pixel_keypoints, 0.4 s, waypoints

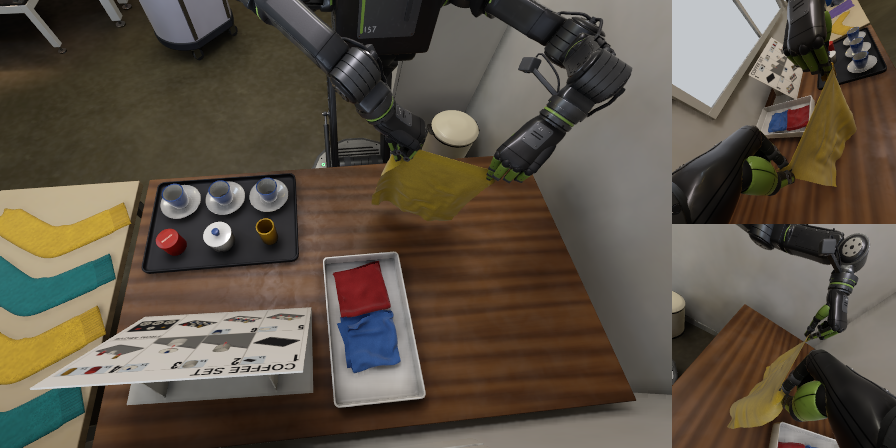R 137 -154 664, 0 45 89, 100 7 -4, 0, tips 6 46 122, 18 46 124, 6 45 63, -10 43 56, -22 41 51. L 337 -106 650, -1 43 90, 77 -57 29, 0, tips 15 -39 126, 16 -52 126, 6 -45 63, -10 -43 56, -22 -42 51. Base. Camera 802, 1 -44 -90

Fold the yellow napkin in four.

R567338489551401491560402491t511511496i502485493m500500500r500500500l500500500 L685396467655447472650455472t502478492i505521491m500500500r500500500l500500500 B500500500
